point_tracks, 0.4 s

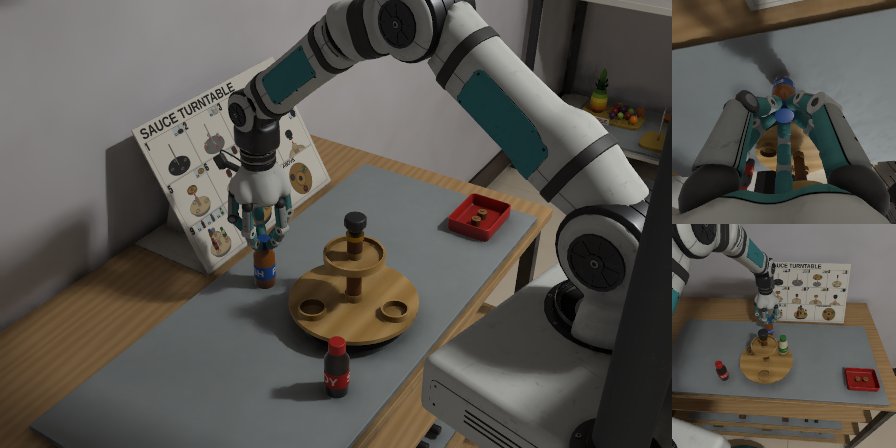R -129 23 1453, 0 84 55, 100 5 -8, 21, tips 0 -18 147, 17 -6 148, 11 15 147, -11 15 147, -17 -6 147. Base. Camera 931, 0 -84 -55
0: (258.5, 177.4, 1.388)
1: (250.5, 235.4, 1.455)
2: (273.5, 236.7, 1.452)
3: (0.000, -0.018, 0.147)
4: (0.017, -0.006, 0.148)
5: (0.011, 0.015, 0.147)
6: (-0.011, 0.015, 0.147)
7: (-0.017, -0.006, 0.147)
base: (0.000, 0.000, 0.000)

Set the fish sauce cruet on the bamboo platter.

0: (262.3, 156.1, 1.347)
1: (258.7, 217.6, 1.413)
2: (272.9, 217.2, 1.414)
3: (0.000, -0.001, 0.137)
4: (-0.007, 0.002, 0.132)
5: (-0.003, -0.003, 0.132)
6: (0.002, -0.002, 0.133)
7: (0.006, 0.002, 0.131)
